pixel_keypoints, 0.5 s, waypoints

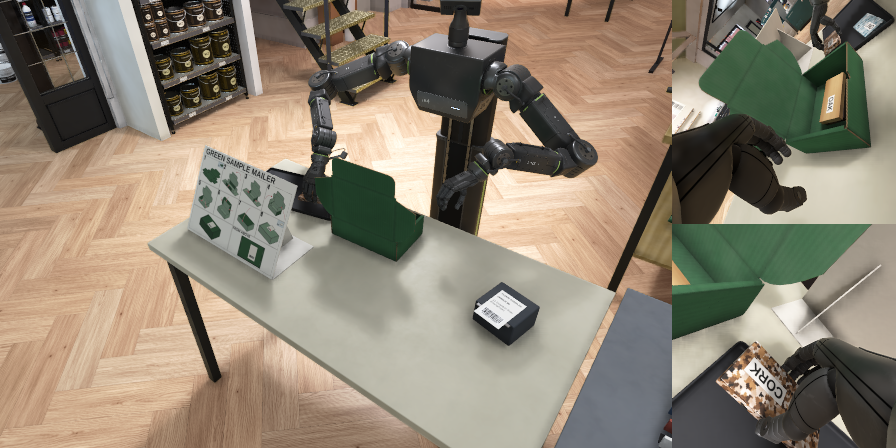R -62 -101 1691, 4 78 62, -43 57 -70, 53, tips 14 7 105, 18 73 106, 3 73 105, -11 73 102, -23 71 92. L 342 -57 1433, -12 88 46, 99 7 12, 35, tips 12 -15 104, 18 -63 105, 3 -63 105, -11 -64 102, -23 -66 92. Base. Camera 1023, -5 -78 -62

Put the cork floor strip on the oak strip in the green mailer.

R479406493485443491478456497t501529494i499483498m501488498r500497500l500498500 L621415500621471500602469500t500500501i500499500m500500500r500500500l500500500 B500500500
